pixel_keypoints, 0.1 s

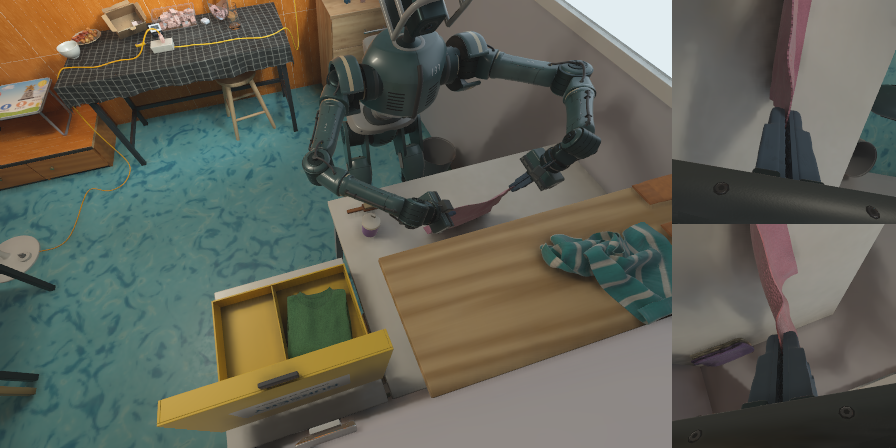R 345 -36 916, 71 -3 70, -34 -89 30, 2. L 552 -115 937, -27 41 87, -35 -88 31, 2. Base. Camera 1730, -3 -50 -86

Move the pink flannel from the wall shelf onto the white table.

R595493508615494509613489506 L713422507677451505679457508 B500500500
